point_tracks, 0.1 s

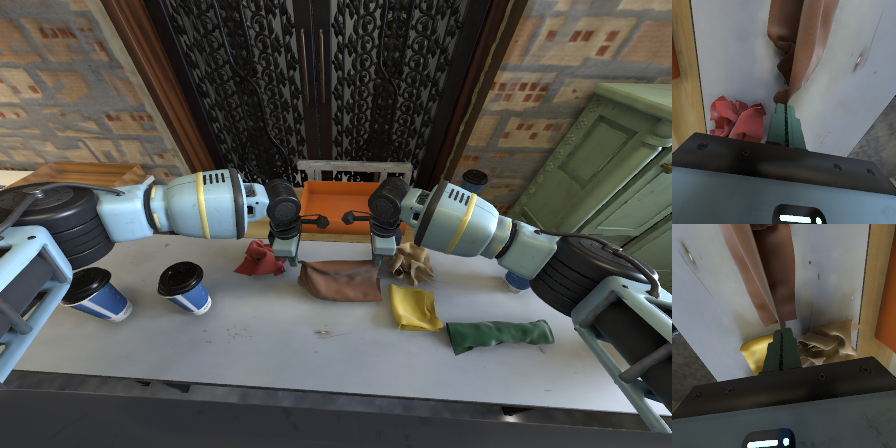R 109 97 606, 0 71 70, 5 -70 71, 2. L -114 100 607, 0 71 71, -4 71 -71, 2. Base. Head 3 45. Camera 629, 0 -71 -71
0: (382.1, 227.8, 0.522)
1: (375.7, 262.0, 0.598)
2: (375.1, 255.4, 0.614)
10: (286.2, 229.4, 0.522)
11: (292.3, 263.2, 0.599)
12: (293.7, 256.5, 0.614)
base: (0.000, 0.000, 0.000)
head: (0.054, 0.786)

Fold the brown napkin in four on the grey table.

0: (382.1, 227.9, 0.522)
1: (375.8, 262.2, 0.598)
2: (375.1, 255.4, 0.614)
10: (286.0, 229.8, 0.522)
11: (292.0, 263.8, 0.598)
12: (293.6, 256.5, 0.615)
